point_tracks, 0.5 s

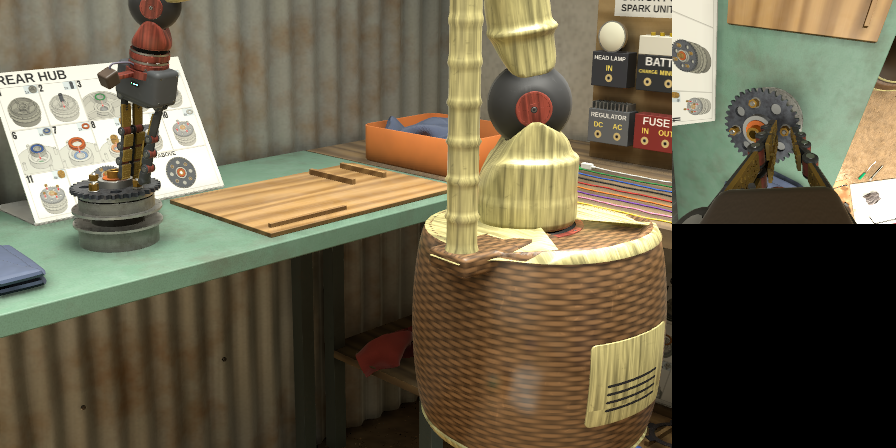R -329 -91 1554, -18 90 39, 81 36 -47, 21. Base. Camera 1306, -1 -96 -27
0: (144.0, 99.2, 1.507)
1: (128.2, 164.1, 1.564)
2: (145.6, 172.4, 1.544)
base: (0.000, 0.000, 0.000)

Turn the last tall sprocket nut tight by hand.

0: (144.3, 98.8, 1.508)
1: (124.9, 168.3, 1.543)
2: (148.2, 167.3, 1.566)
